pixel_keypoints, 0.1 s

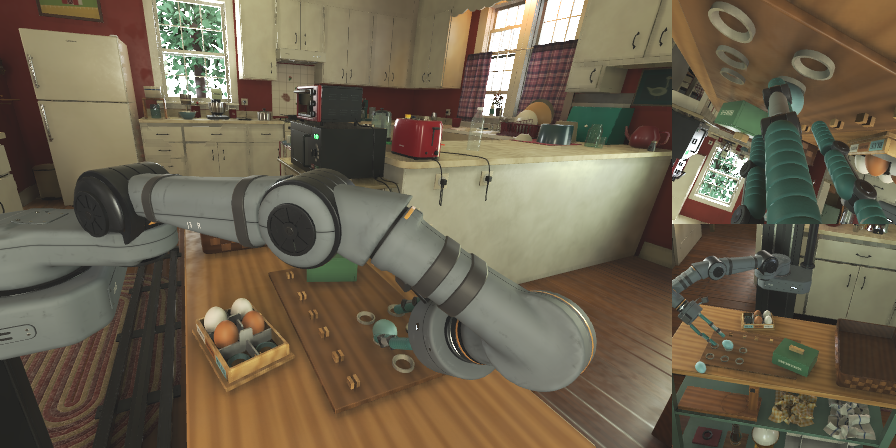R 108 183 569, -24 28 93, -15 94 -32, 56. Base. Camera 434, 4 -94 -35

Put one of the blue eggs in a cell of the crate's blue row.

R597659499563624499559692499 B500500500
